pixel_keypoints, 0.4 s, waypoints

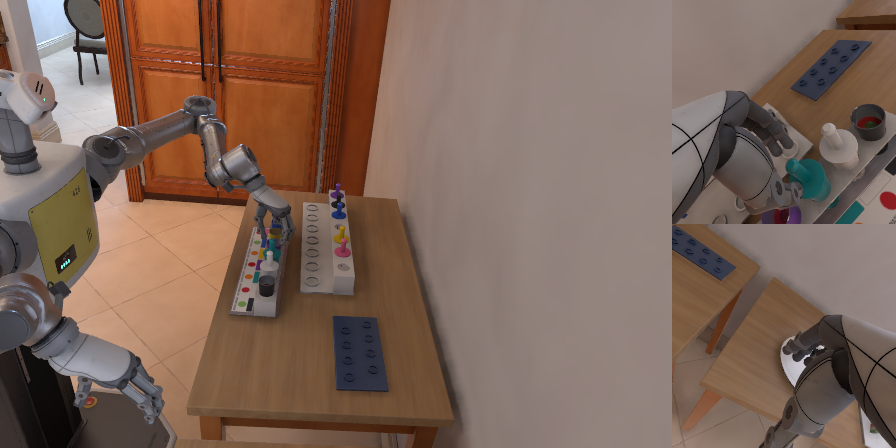R -355 289 779, -10 85 52, 99 11 0, 104, tips 9 -10 133, 25 112 135, 7 113 135, -11 113 131. L -180 38 1361, -9 89 45, -96 -20 21, 40, tips 14 -23 134, 25 -79 135, 7 -79 135, -11 -43 71. Base. Camera 908, 10 -85 -52

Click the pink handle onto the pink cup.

R273683500247755500321768500 L456437493443492494466498495t500500500i500501500m500500500r500500499 B500500500
